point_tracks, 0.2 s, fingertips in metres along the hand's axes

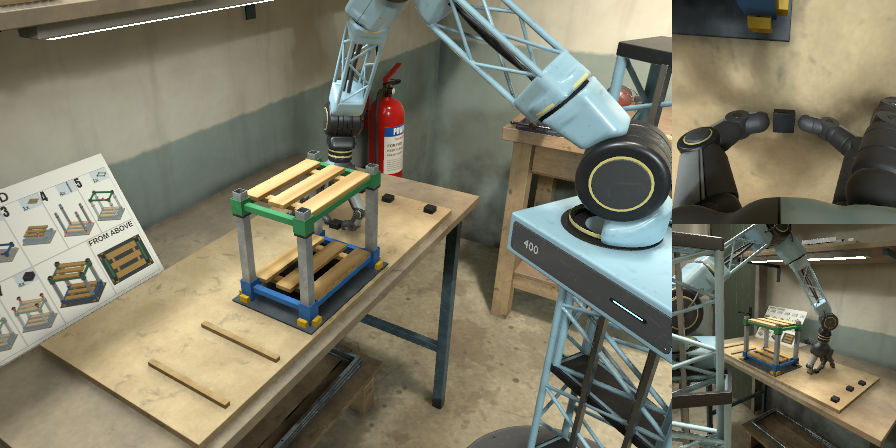R 0 4 1466, -5 93 37, -83 -25 50, 35, tips 0 -30 158, 30 122 159, 0 28 160, -30 124 157. Base. Camera 718, -2 -88 -47
0: (337.6, 180.2, 1.421)
1: (344.0, 227.1, 1.452)
2: (326.3, 221.8, 1.480)
3 thumb: (0.000, -0.030, 0.158)
4 index: (0.030, 0.122, 0.159)
5 middle: (0.000, 0.028, 0.160)
6 ring: (-0.030, 0.124, 0.157)
base: (0.000, 0.000, 0.000)

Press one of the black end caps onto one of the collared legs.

0: (337.6, 180.8, 1.422)
1: (343.9, 227.6, 1.453)
2: (326.6, 222.5, 1.480)
3 thumb: (0.000, -0.029, 0.158)
4 index: (0.030, 0.125, 0.156)
5 middle: (0.000, 0.027, 0.160)
6 ring: (-0.030, 0.126, 0.155)
